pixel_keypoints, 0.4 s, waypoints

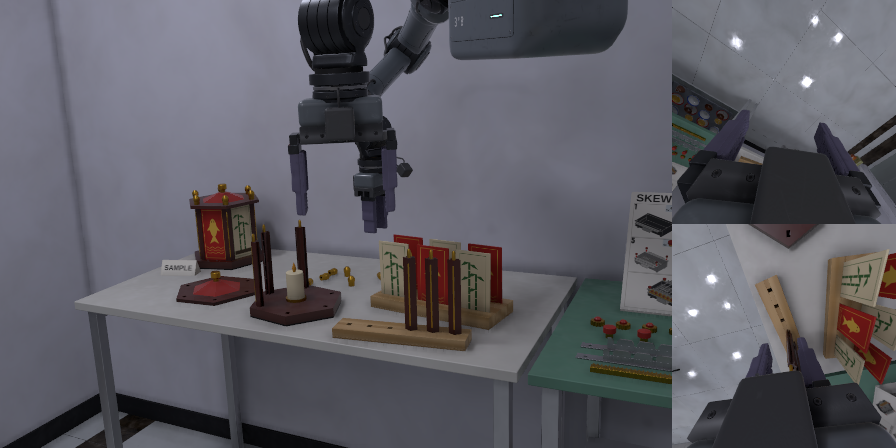R 90 3 1594, 5 97 23, 54 -22 81, 38. L 12 -27 846, 5 97 23, -100 4 7, 94. Base. Camera 628, -5 -97 -23

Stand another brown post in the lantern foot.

R570440478568524476576515480 L503314500 B500500500
